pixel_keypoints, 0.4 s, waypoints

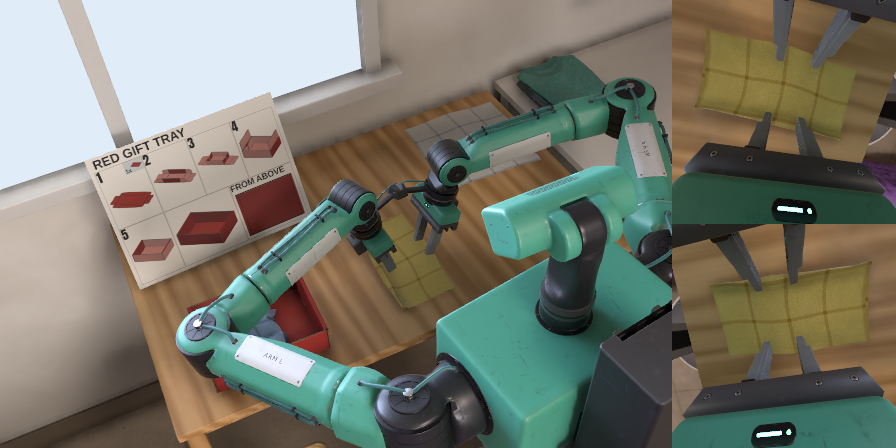R 189 38 1643, -16 77 62, -44 -62 65, 37. L 102 73 1622, 34 55 76, 45 61 -65, 37. Base. Camera 2040, -9 -68 -72

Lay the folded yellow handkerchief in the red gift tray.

R600475514594553513580528513 L532521514556578513543552513 B500500500
